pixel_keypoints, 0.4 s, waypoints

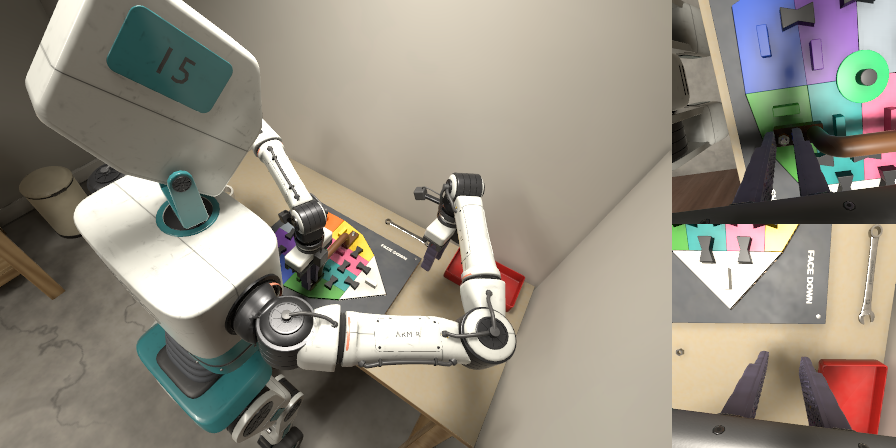R 250 94 911, -5 65 76, 68 -53 50, 40. L -71 153 945, -5 64 76, 58 -60 55, 21. Base. Camera 882, 5 -64 -76

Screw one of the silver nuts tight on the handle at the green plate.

R607510500588562500600543500 L473545501471574501475593499
